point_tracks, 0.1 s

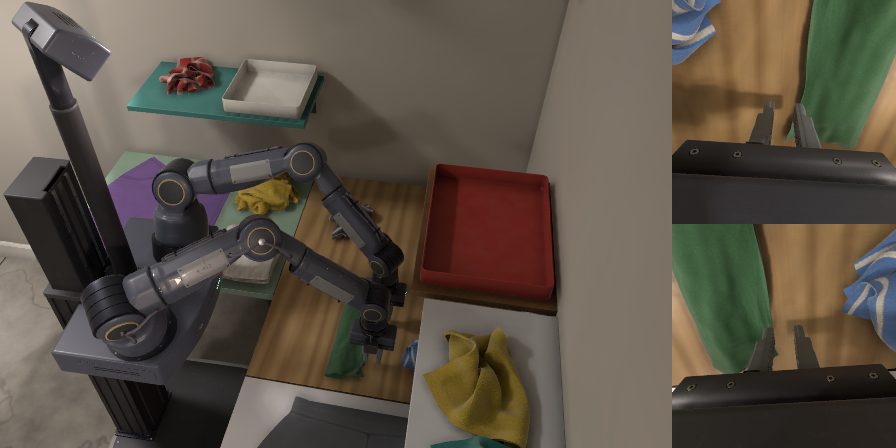R 94 341 1608, 2 71 70, 97 14 -17, 22. L 128 247 1704, 2 71 70, -97 -15 17, 22. Base. Camera 2154, -2 -71 -70
0: (372.5, 327.8, 1.524)
1: (363.3, 354.1, 1.611)
2: (379.3, 357.0, 1.604)
10: (383.6, 285.1, 1.620)
11: (374.3, 312.1, 1.708)
12: (389.5, 314.7, 1.700)
base: (0.000, 0.000, 0.000)

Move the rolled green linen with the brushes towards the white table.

0: (372.6, 326.9, 1.522)
1: (363.5, 353.3, 1.610)
2: (379.5, 356.2, 1.602)
10: (383.7, 284.1, 1.618)
11: (374.7, 311.3, 1.706)
12: (389.9, 313.9, 1.698)
